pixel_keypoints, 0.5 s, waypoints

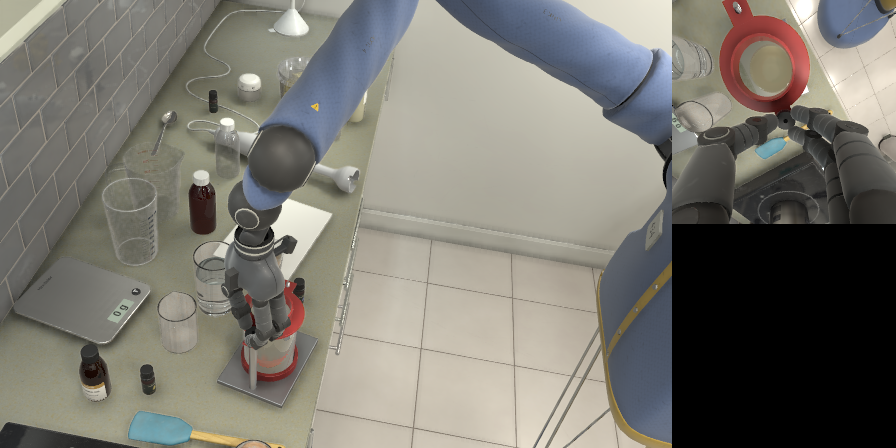R -139 170 1210, -9 76 65, 67 53 -52, 14, tips 0 -19 176, 15 18 178, -15 16 178. Base. Camera 2022, 8 -75 -66

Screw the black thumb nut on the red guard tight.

R419578503420646502415659504t500505499i500497499m500498500 B500501500
